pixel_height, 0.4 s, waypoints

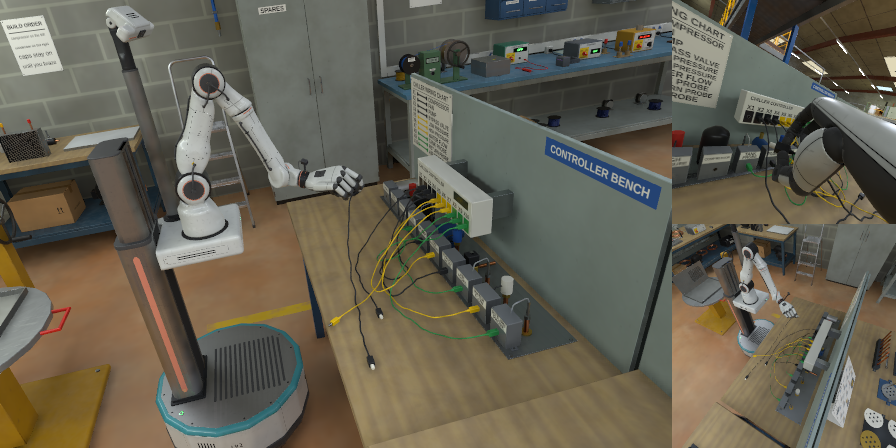R 4 714 1554, 70 72 5, 66 -61 -43, 1, tips 25 51 155, 26 83 157, 9 64 89, -14 61 79, -32 60 72. Base. Camera 912, -5 47 88, 99 11 0

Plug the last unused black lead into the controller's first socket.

R380186207502554499499t503519490i504480489m500500500r500500500l500500500 B500500500
